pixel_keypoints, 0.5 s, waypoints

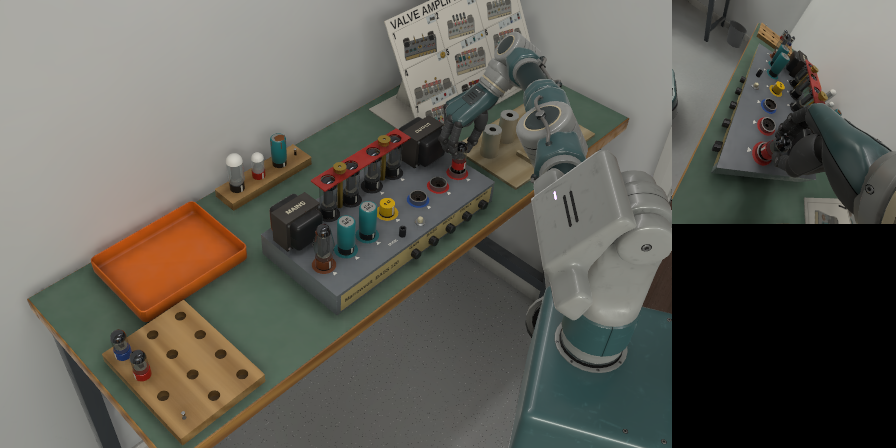R 259 -156 1657, -10 75 65, -88 24 -41, 19, tips 15 28 124, 25 63 125, 5 60 125, -10 43 56, -22 42 51. Base. Camera 1175, 0 -71 -70

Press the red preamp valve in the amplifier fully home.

R633321505625392503616395506t501514496i497491497m500494498r500500499l500500500 B500500500
